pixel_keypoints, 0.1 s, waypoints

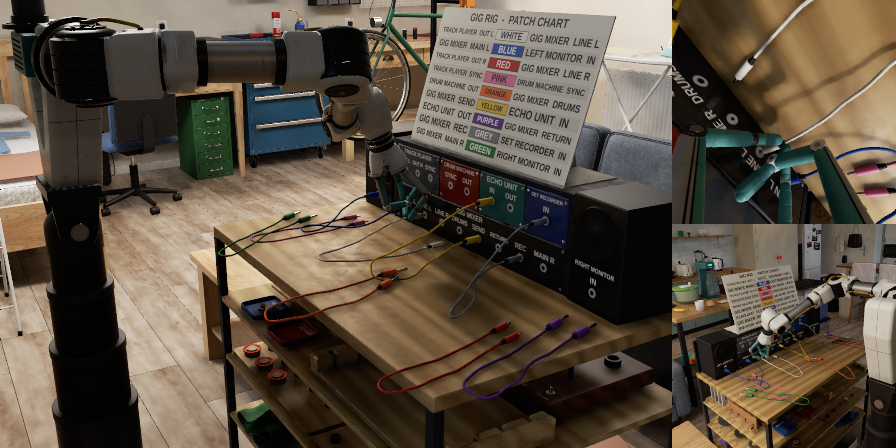R 166 2 1747, 33 83 45, -77 -3 64, 28, tips 0 -9 174, -38 -22 123, -5 6 172. Base. Camera 569, -2 -95 -31

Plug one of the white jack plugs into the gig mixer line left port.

R549442497582499501568500500t500501500i500500500m501495499 B500499500
